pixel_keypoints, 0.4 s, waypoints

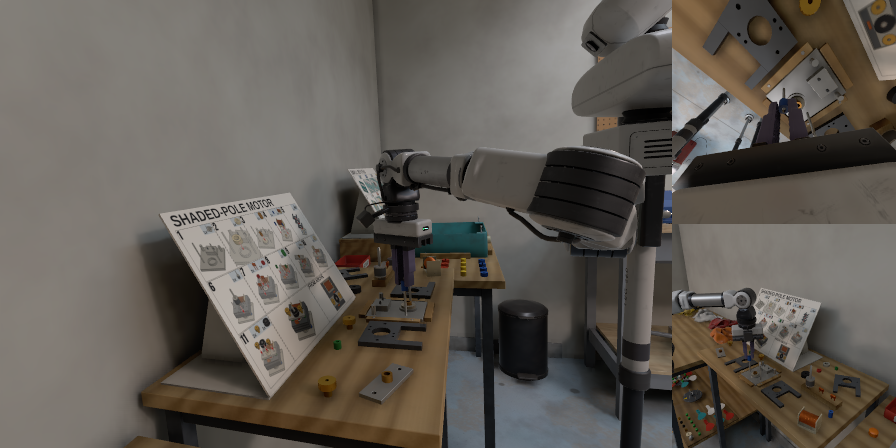R 137 110 764, 7 99 14, -67 -5 74, 13. Base. Camera 304, -7 -99 -13

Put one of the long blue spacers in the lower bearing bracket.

R565526509573615511562611505 B500500500
